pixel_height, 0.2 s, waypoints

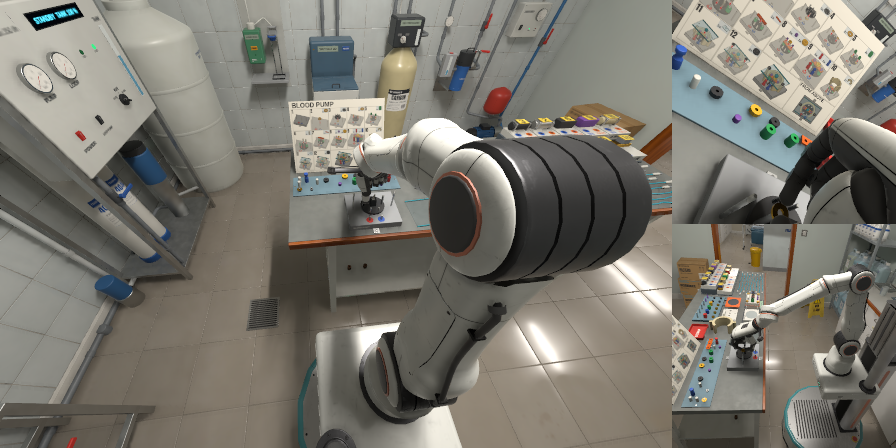R 111 575 612, 9 100 -1, 11 0 99, 5, tips 24 47 155, 26 82 157, 9 64 89, -14 60 80, -31 60 73. Base. Camera 671, 0 77 64, 100 0 0

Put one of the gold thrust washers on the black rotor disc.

R364196090501500499495t501505499i501495498m500500500r500500500l501500500 B500500500
